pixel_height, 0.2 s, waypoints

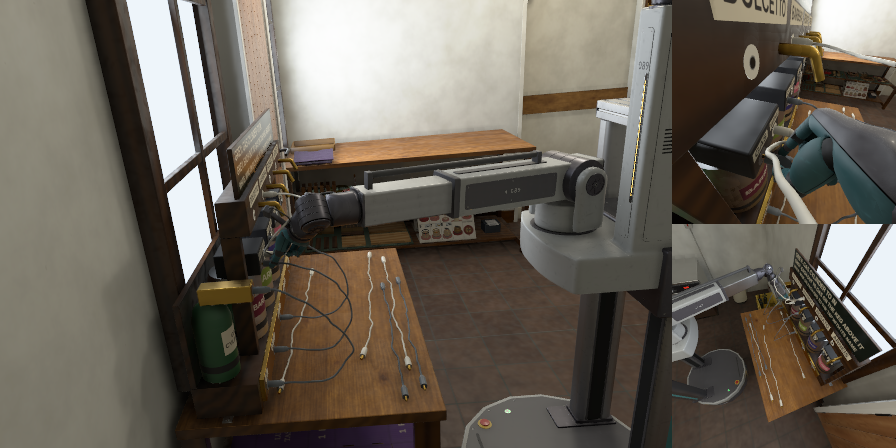R -198 498 1126, -56 83 3, 5 0 100, 0, tips 13 36 121, 16 63 122, 7 33 77, -8 29 71, -17 31 62. Base. Camera 798, -3 34 94, 100 8 0

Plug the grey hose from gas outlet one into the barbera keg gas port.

R272260301500501500513t502488500i499508501m500501505r500501503l500501504 B500500500
